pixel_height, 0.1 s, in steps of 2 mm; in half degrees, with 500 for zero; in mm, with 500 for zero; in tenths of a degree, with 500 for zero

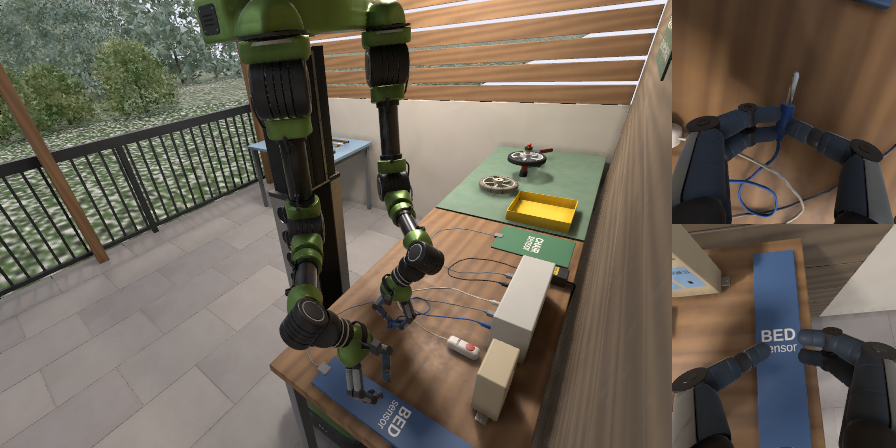R 39 648 409, 46 81 -37, -63 0 -77, 26, tips 0 -22 129, 12 21 131, -12 21 131. L 96 725 651, -13 96 -27, -85 3 52, 5, tips 0 10 126, 12 -11 130, -12 -12 130. Base. Camera 1574, -5 50 87, 100 9 0

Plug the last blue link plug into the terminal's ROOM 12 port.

R382388463500500500501t500499500i500501500m500501500 L400326432492460505495t500490495i500512493m500513492 B500500500
